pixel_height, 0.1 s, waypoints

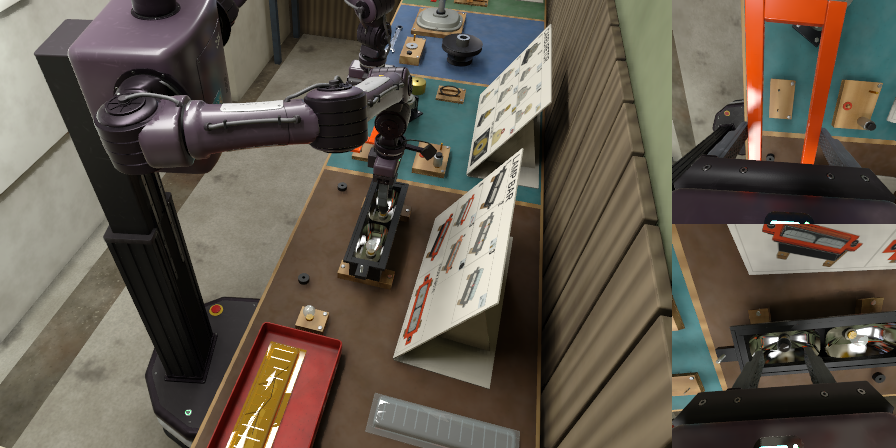R 118 839 918, 0 100 0, -28 0 -96, 57. L 91 793 1202, 0 100 0, 96 0 -28, 97. Base. Camera 950, 0 72 70, 100 0 0

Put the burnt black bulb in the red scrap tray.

R385196096499499499480 L369106158501499500491 B500500500
